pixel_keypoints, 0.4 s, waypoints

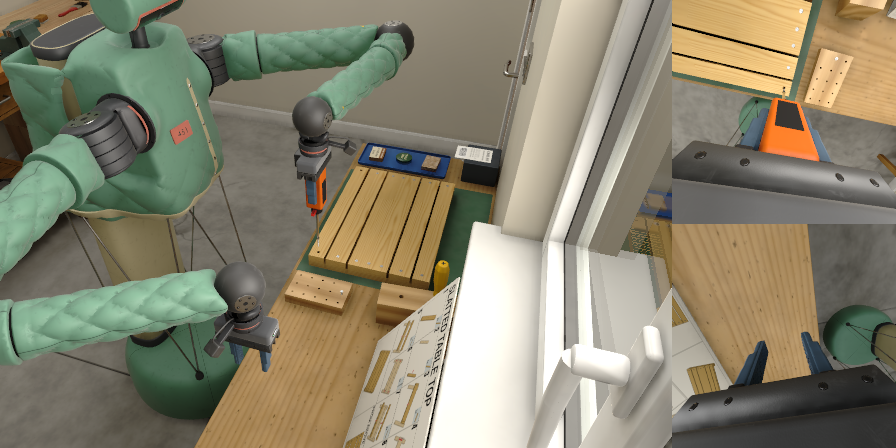R -165 269 1049, 0 77 64, -95 -19 24, 48. L -49 -75 1304, 2 77 64, -32 61 -73, 42. Base. Camera 1009, 0 -77 -64

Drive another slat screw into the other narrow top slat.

R409642500 L477403513476473515484455509 B500500500
